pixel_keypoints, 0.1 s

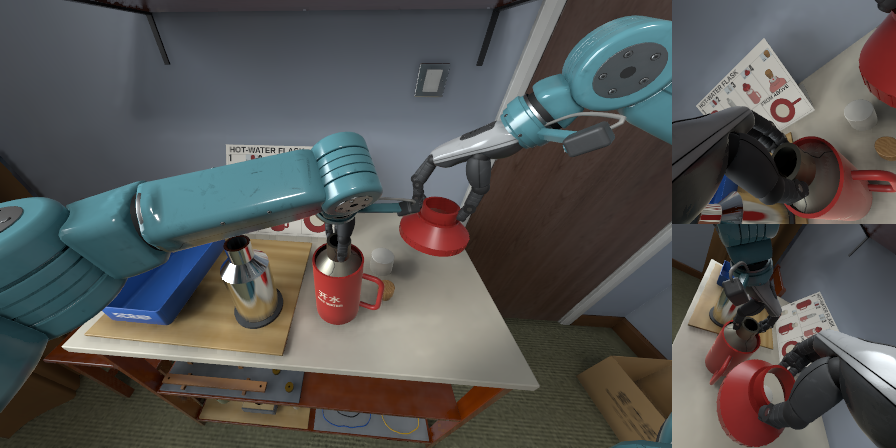R 175 -30 374, 0 79 61, -79 -37 49, 50, tips 16 14 125, 22 79 125, 4 78 126. L 3 39 443, 0 79 61, 20 60 -78, 41, tips 15 -15 125, 21 -71 125, 4 -70 125. Base. Head -20 37. Camera 511, 0 -79 -61

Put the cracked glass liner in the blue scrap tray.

R628360499620480509587464490t502533492i499479496m501487497 L501436475503531493499508467t502467492i499523493m500513496 E500500
